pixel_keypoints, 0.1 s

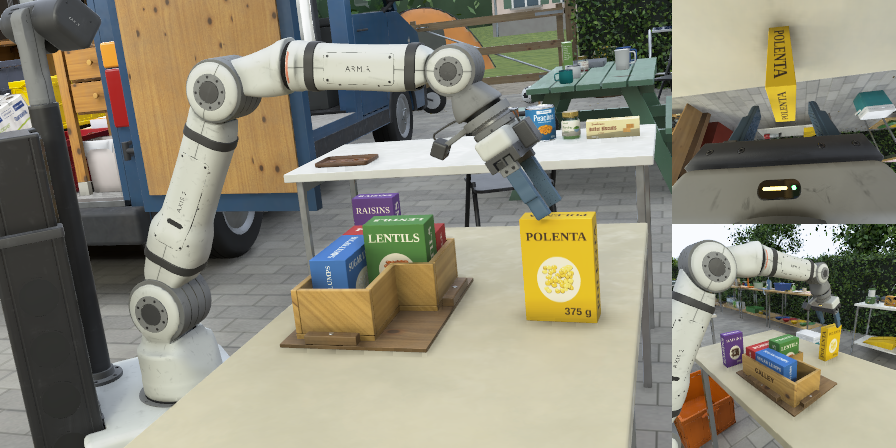R 290 -30 1144, 56 83 -2, 41 -26 87, 69. Base. Camera 442, -12 -96 -23

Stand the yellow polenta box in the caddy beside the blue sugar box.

R669386500711506501723482500 B500500500
